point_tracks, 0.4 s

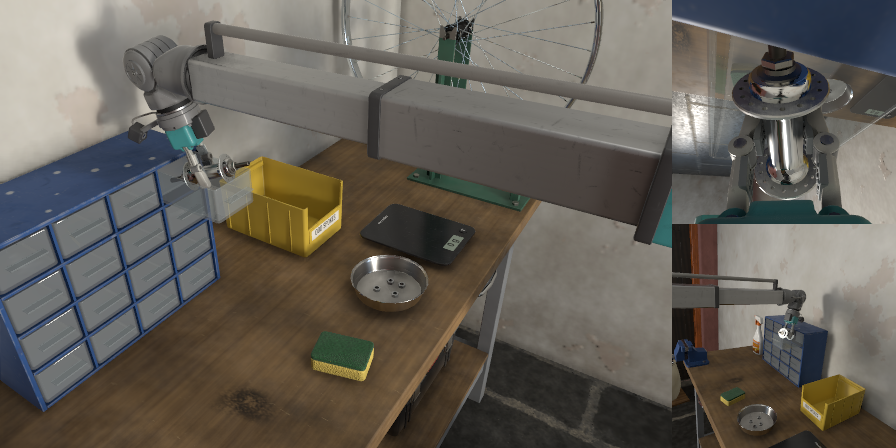R -213 -79 933, 31 83 46, 21 -53 82, 21. Camera 717, -1 -84 -54
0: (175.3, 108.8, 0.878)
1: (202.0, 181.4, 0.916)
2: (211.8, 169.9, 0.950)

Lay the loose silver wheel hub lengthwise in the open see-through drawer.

0: (171.7, 107.8, 0.879)
1: (201.5, 177.1, 0.927)
2: (206.1, 171.4, 0.944)
